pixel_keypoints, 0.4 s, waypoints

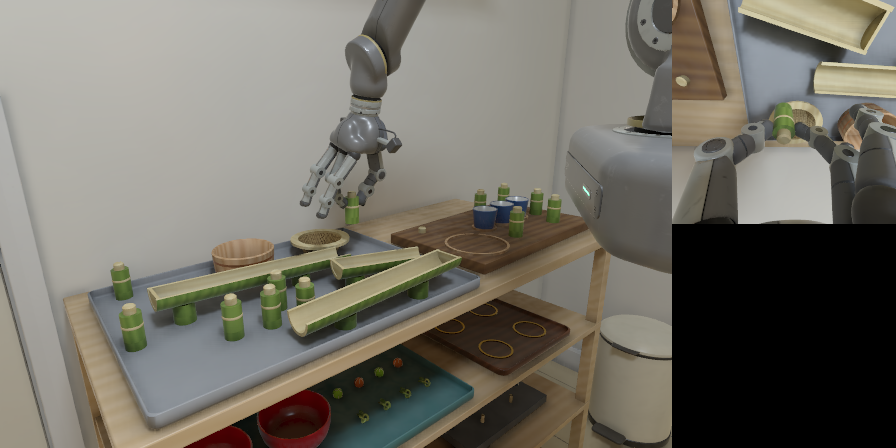R 34 -56 938, -12 90 42, -81 16 -57, 24, tips 0 -25 175, 30 94 176, 0 22 177, -30 94 176. Base. Camera 355, -4 -96 -29

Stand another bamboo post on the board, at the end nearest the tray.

R588373583582449574574452584t500510496i500500500m500485495r500500500 B500500500
